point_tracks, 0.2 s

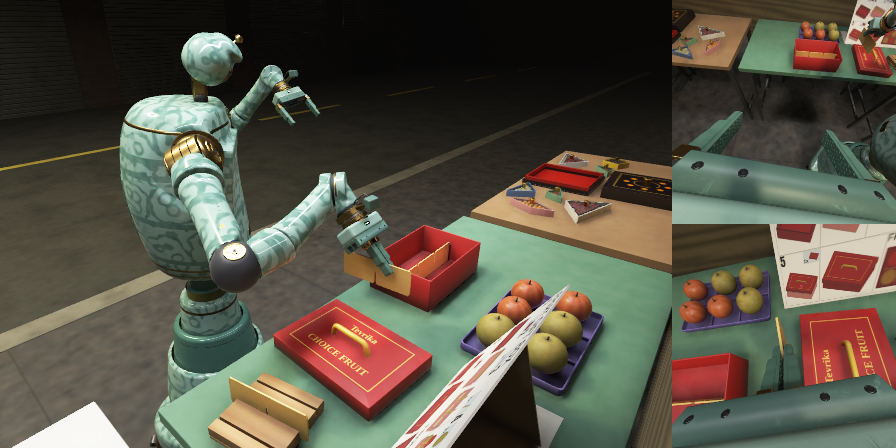R 113 97 925, 56 82 -10, -61 33 -72, 2. L -115 -386 1554, 60 77 -19, -71 42 -57, 110. Base. Camera 637, -1 -91 -41
0: (355.8, 222.2, 0.936)
1: (390.0, 265.7, 0.933)
2: (384.7, 269.9, 0.917)
10: (284.2, 93.0, 1.577)
11: (289.7, 121.7, 1.517)
12: (316.6, 111.8, 1.591)
base: (0.000, 0.000, 0.000)

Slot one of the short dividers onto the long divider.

0: (369.5, 213.0, 0.979)
1: (402.3, 254.6, 0.973)
2: (397.8, 258.1, 0.958)
10: (284.3, 93.0, 1.577)
11: (289.7, 121.7, 1.518)
12: (316.7, 111.9, 1.592)
